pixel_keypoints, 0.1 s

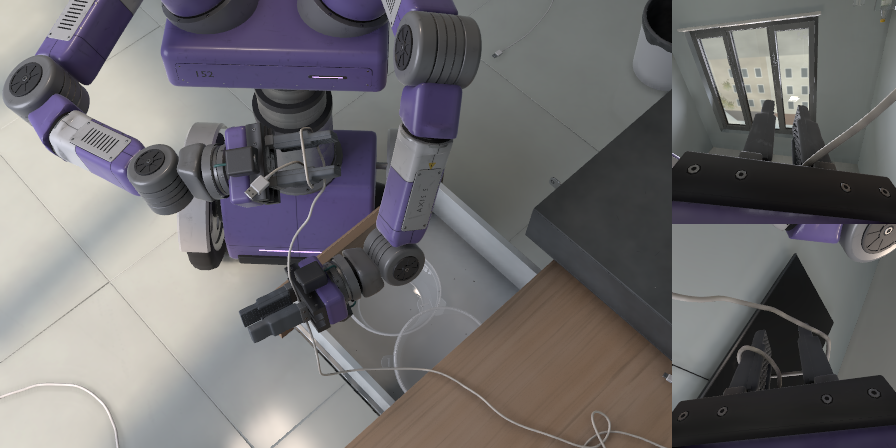R -11 -84 1093, 95 -12 -29, -9 -99 11, 32. L -113 138 1248, -88 42 -21, 45 60 -66, 22. Camera 1410, -3 -49 -87

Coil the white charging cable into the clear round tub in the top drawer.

R399411495490438482490344507 L494590500
